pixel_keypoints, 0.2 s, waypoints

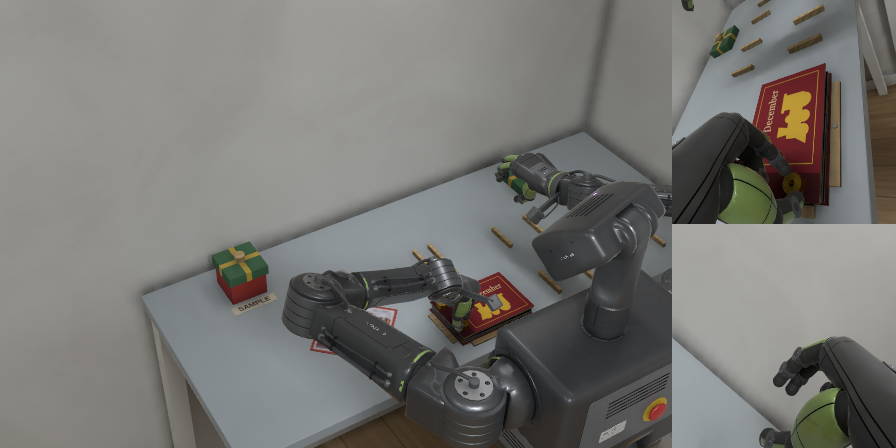R 369 -78 2046, -21 29 93, -52 -84 14, 40, tips 14 19 125, 24 75 125, 6 75 126, -10 40 66, -21 40 59. L 255 194 1952, 0 76 65, -49 57 -66, 8, tips 16 -31 123, 16 -63 124, 7 -45 69, -10 -41 62, -21 -41 56. Base. Camera 2250, 0 -77 -64

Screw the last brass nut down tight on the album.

R695414500679459500666428500t500500500i500500501m501500500r500500500l500500500 L629578500623647502626638499t498486497i502512497m500500499r500500499l500500500 B500500500
